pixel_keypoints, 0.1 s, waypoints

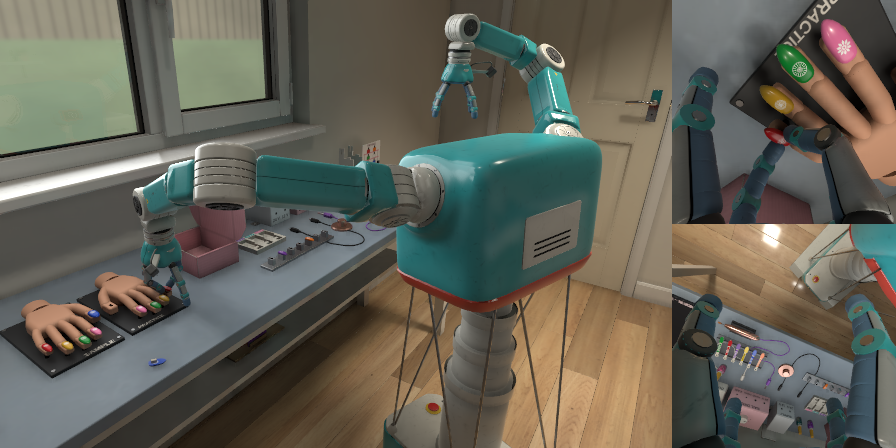R 329 -315 1285, -1 93 38, -82 21 -53, 126, tips 0 -73 123, 72 0 123, 0 72 123, -72 0 123. L -381 139 1029, -9 86 50, -61 35 -72, 4, tips 0 9 122, 76 0 122, 0 -9 121, -75 0 122. Base. Camera 560, 0 -93 -37

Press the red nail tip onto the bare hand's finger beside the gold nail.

R620263500633328500598334500 L326530504328600505335595500t500480486i501500499m500527479r499500500 B500500499
